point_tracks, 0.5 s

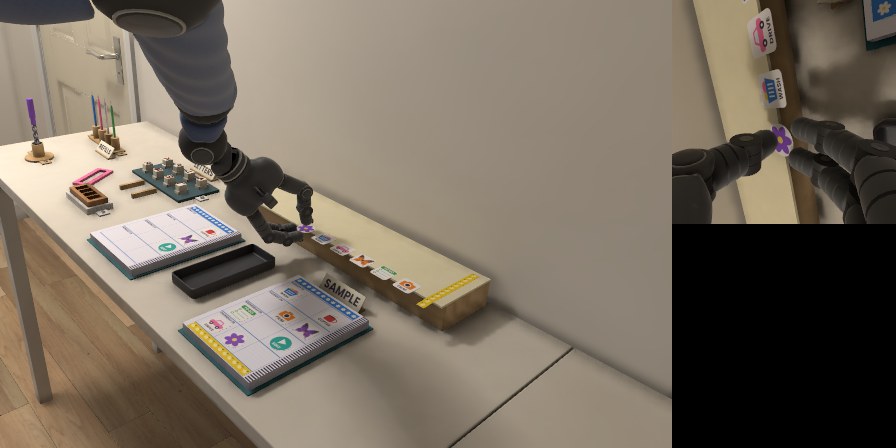R -73 0 1144, 53 50 68, -70 71 2, 10, tips 0 -18 177, 15 15 178, -15 15 178. Camera 530, 5 -89 -44
0: (257.5, 188.6, 1.062)
1: (302.1, 217.1, 1.144)
2: (290.9, 228.5, 1.144)
3: (0.000, -0.018, 0.177)
4: (0.015, 0.015, 0.178)
5: (-0.015, 0.015, 0.178)

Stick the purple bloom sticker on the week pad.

0: (259.5, 183.4, 1.058)
1: (304.3, 212.2, 1.140)
2: (293.0, 223.7, 1.141)
4: (0.015, 0.016, 0.178)
